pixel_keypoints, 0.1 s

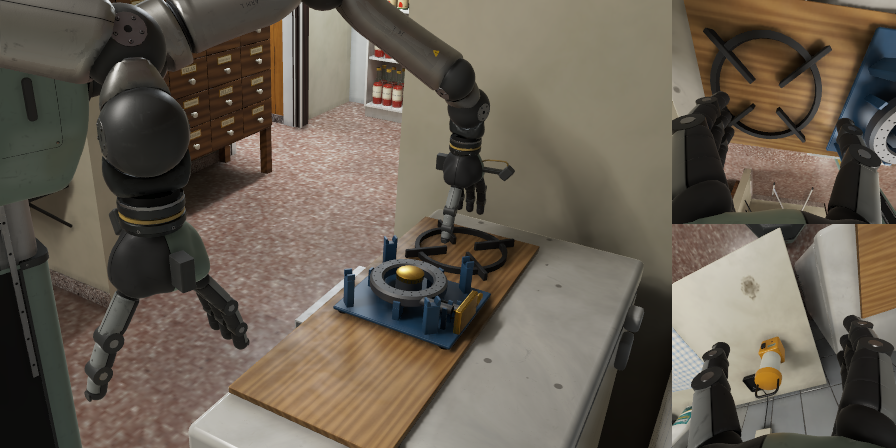R -171 130 687, -3 90 44, 74 -28 61, 126, tips 0 -75 145, 23 74 147, 0 74 147, -23 74 147. L 246 -10 1362, 1 88 48, -48 43 -77, 126, tips 0 73 145, 23 -68 147, 0 -70 147, -23 -69 147. Base. Camera 1542, 2 -90 -44

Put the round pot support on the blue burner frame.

R320535500262736500391650500 L625420505606526506634478505t500512494i500488496m500489496r500489496 B500500500
